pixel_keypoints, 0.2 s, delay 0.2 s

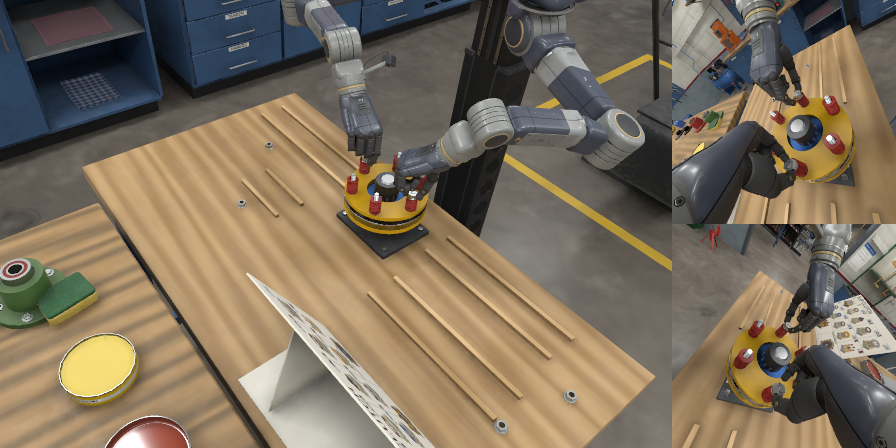R 65 -152 1223, -4 72 70, 41 65 -65, 10, tips 15 32 124, 14 71 124, 6 43 74, -10 40 66, -22 39 59. L 158 -65 1136, -4 72 69, 93 28 -24, 5, tips 15 -33 124, 15 -61 125, 6 -44 74, -9 -40 66, -21 -39 60. Base. Camera 896, 4 -72 -70

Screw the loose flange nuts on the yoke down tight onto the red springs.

R533326500526392497530400503t501506498i500494499m500500498r500501497l501500499 L584380500580454501571450499t501488497i502514496m500500496r500500497l501499496 B500500500
